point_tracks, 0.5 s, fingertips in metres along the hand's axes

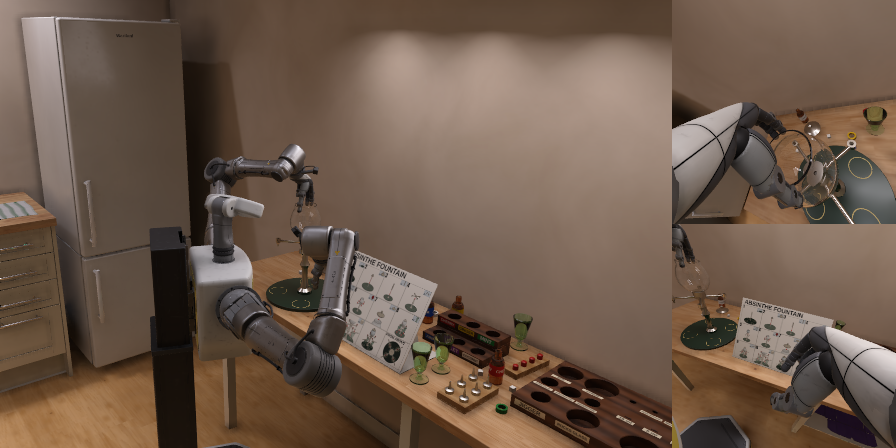R -36 167 1664, -31 75 59, 77 -17 62, 22, tips 14 24 134, 16 78 135, 7 47 79, -11 43 71. L -117 -71 2231, -2 96 29, -24 27 -93, 92, tips 10 3 134, 25 -105 135, 7 -105 136, -11 -44 71. Base. Camera 1782, 3 -95 -30
0: (335.3, 251.2, 1.593)
1: (316.5, 283.1, 1.651)
2: (328.0, 279.8, 1.677)
3 thumb: (0.014, 0.024, 0.134)
4 index: (0.016, 0.078, 0.135)
5 middle: (0.007, 0.047, 0.079)
6 ring: (-0.011, 0.043, 0.071)
10: (304.6, 173.8, 2.197)
11: (300.0, 208.2, 2.179)
12: (308.5, 201.1, 2.283)
13 thumb: (0.010, 0.003, 0.134)
14 index: (0.025, -0.105, 0.135)
15 middle: (0.007, -0.105, 0.136)
16 ring: (-0.011, -0.044, 0.071)
base: (0.000, 0.000, 0.000)

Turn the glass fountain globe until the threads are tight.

0: (335.2, 251.2, 1.593)
1: (316.4, 283.1, 1.651)
2: (327.9, 279.7, 1.676)
4 index: (0.016, 0.077, 0.135)
5 middle: (0.007, 0.047, 0.080)
10: (304.4, 173.6, 2.196)
11: (301.9, 207.7, 2.185)
12: (306.3, 201.0, 2.279)
13 thumb: (0.011, -0.004, 0.134)
14 index: (0.025, -0.099, 0.135)
15 middle: (0.007, -0.098, 0.136)
